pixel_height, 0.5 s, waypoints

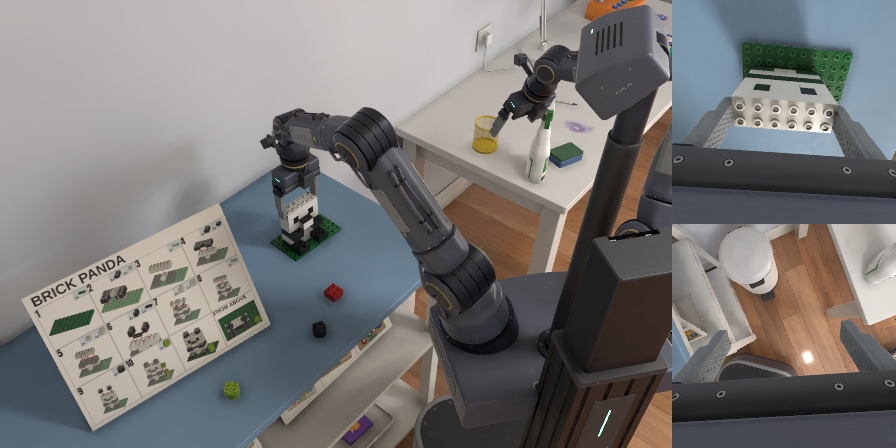R 409 974 1396, -20 92 34, 87 1 49, 110. L -125 1071 1228, -1 100 0, 71 1 71, 94. Base. Camera 1193, -2 68 73, 100 3 0

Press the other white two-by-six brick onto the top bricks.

R511123219500500500500 L298203122499500499510 B500500500
